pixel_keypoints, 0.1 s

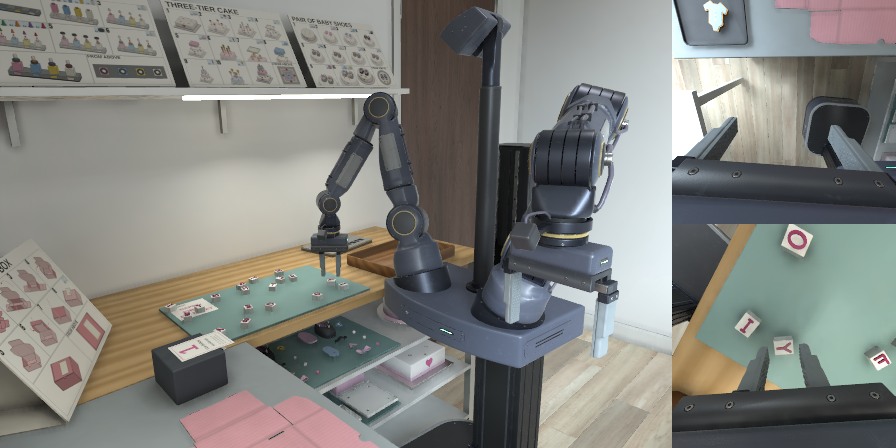R -16 151 1459, 3 97 24, -99 0 14, 36. L 285 138 612, 4 97 24, -56 -17 81, 110. Base. Camera 1339, -4 -97 -23

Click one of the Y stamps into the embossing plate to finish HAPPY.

R492515501 L721524500671630500764683500 B500500500
